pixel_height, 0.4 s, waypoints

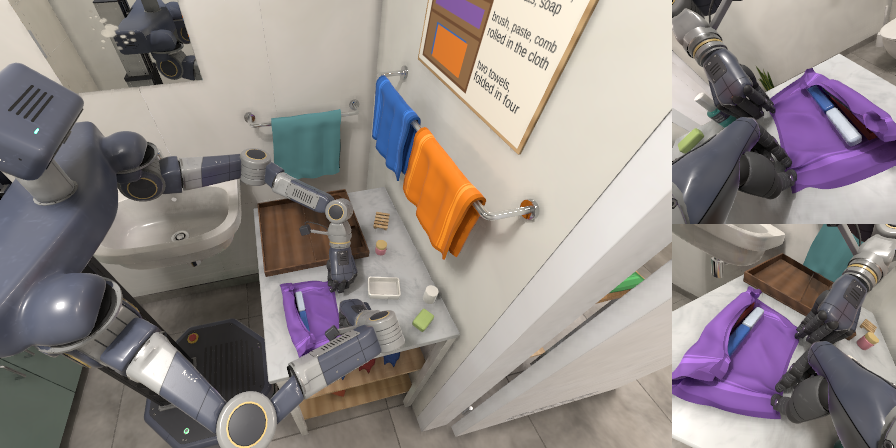R 13 835 373, -21 98 -5, -23 0 97, 0, tips 16 34 125, 17 52 126, 6 43 75, -10 40 66, -22 39 59. L -18 835 502, -20 98 -6, -28 0 96, 0, tips 16 -34 125, 16 -54 125, 6 -44 75, -10 -40 66, -22 -39 60. Base. Camera 850, -1 74 67, 100 1 0

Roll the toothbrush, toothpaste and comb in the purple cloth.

R341325013501500499501t499510500i500496499m500500500r500500501l500500500 L331288013500500500500t500492499i501505499m500500500r500501500l500501500
